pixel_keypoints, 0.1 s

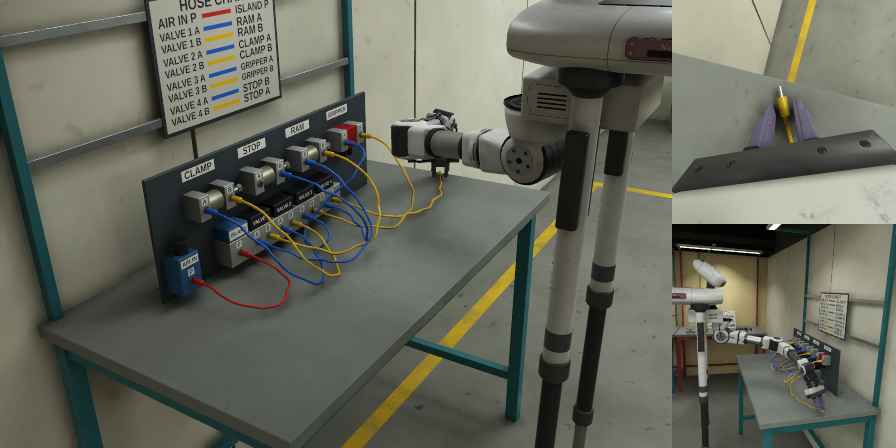R 325 -160 2174, 10 59 80, 99 2 -14, 26. Base. Camera 769, -4 -91 -41

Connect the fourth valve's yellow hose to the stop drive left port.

R603384500599423499606423501 B500500500
